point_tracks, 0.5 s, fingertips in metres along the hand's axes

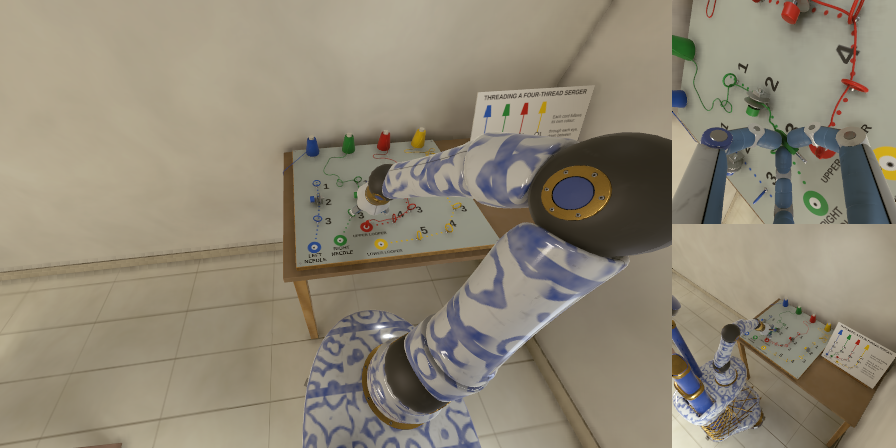R 97 -59 744, -3 10 99, 2 99 -10, 9, tips 0 -12 131, 12 6 132, -12 6 132. Base. Head -6 51. Camera 1386, 0 -62 -78
0: (373.6, 195.5, 0.624)
1: (366.3, 199.2, 0.745)
2: (366.6, 208.7, 0.742)
3 thumb: (0.000, -0.012, 0.131)
4 index: (0.012, 0.006, 0.132)
5 middle: (-0.012, 0.006, 0.132)
base: (0.000, 0.000, 0.000)
head: (-0.113, 0.897)

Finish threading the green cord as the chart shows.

0: (361.3, 193.5, 0.631)
1: (357.9, 198.2, 0.752)
2: (357.6, 206.9, 0.749)
4 index: (0.011, 0.006, 0.131)
5 middle: (-0.010, 0.006, 0.131)
head: (-0.111, 0.897)
